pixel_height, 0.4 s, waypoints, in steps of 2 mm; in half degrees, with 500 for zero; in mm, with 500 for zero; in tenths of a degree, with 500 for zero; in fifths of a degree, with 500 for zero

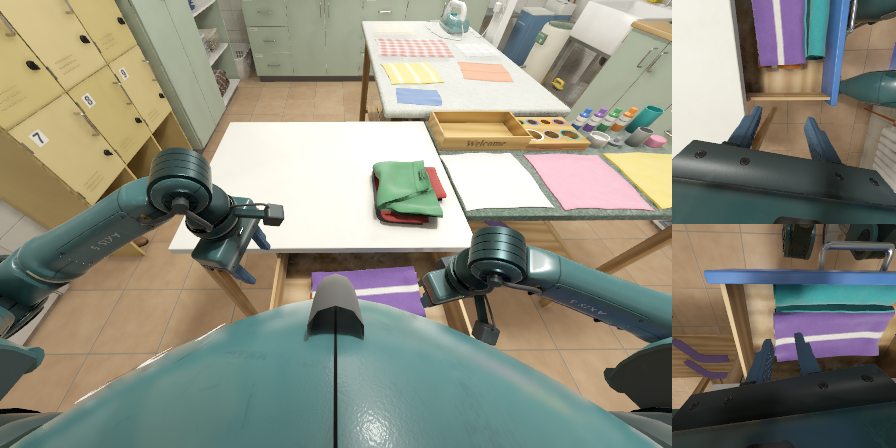R 201 486 190, -5 99 10, -97 -2 -25, 30. L -148 400 229, 15 99 6, -23 10 -97, 60. Base. Head 0 52. Camera 1336, 0 78 62, 100 0 0

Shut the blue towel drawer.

R432298425503527498500 L238249472505507501500 B500500500
